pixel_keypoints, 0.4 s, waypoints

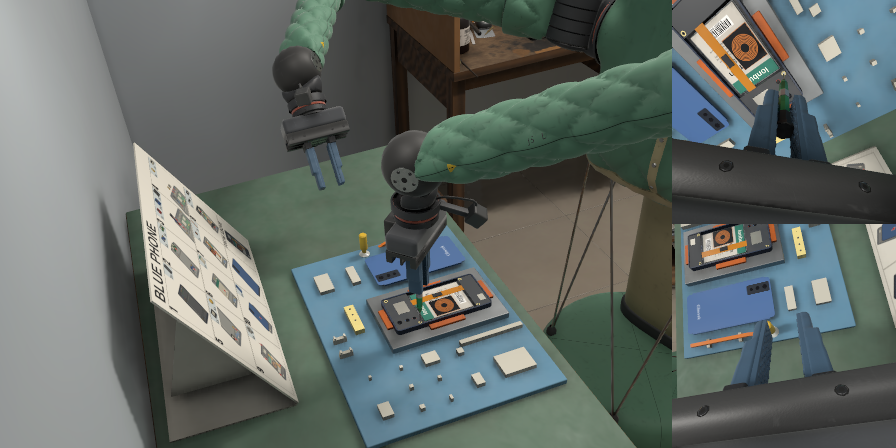R -10 -77 1229, 29 95 -13, -95 26 -19, 24. L 125 86 1057, 10 80 59, -49 56 -67, 12. Camera 829, -10 -80 -60

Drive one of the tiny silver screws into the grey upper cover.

R474339499505429501481438500 L579493504578593508585582499
